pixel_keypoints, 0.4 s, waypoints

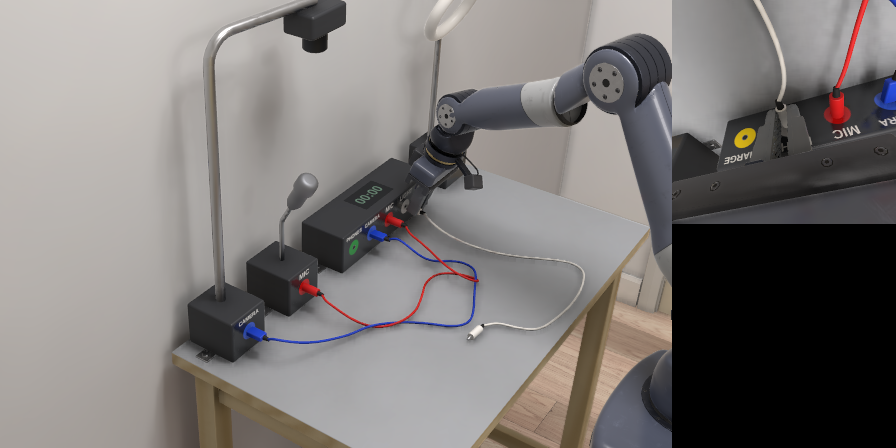R 148 -34 1798, -29 69 67, -58 43 -69, 10. Base. Camera 996, 2 -84 -54

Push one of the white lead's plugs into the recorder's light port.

R596397503575464502569470506 B500500500
